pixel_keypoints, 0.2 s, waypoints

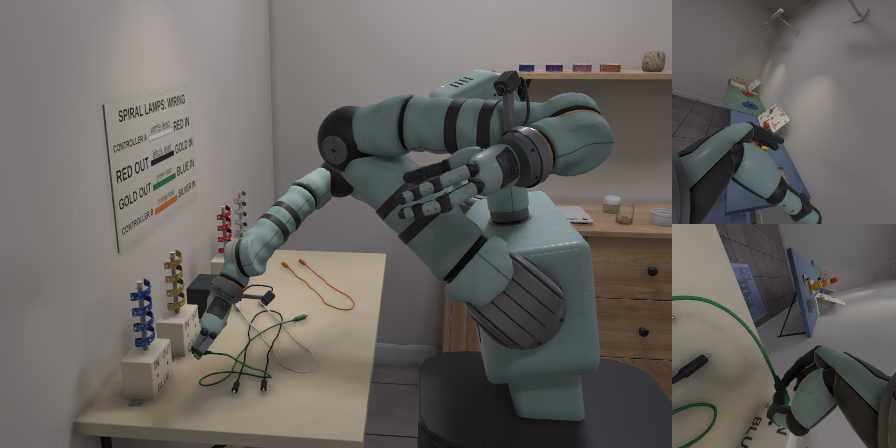R -258 245 1196, -47 83 30, -12 28 -95, 2, tips 15 27 91, 15 48 91, 5 37 55. L 76 -36 653, -94 25 24, 15 -32 94, 81, tips 13 10 103, 18 -89 104, 3 -89 105. Base. Camera 659, 0 -96 -28

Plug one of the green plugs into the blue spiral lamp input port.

R369631508345702505342708510t500506498i501495498m500500499 L689397501574428501570466501t500500500 B500501500
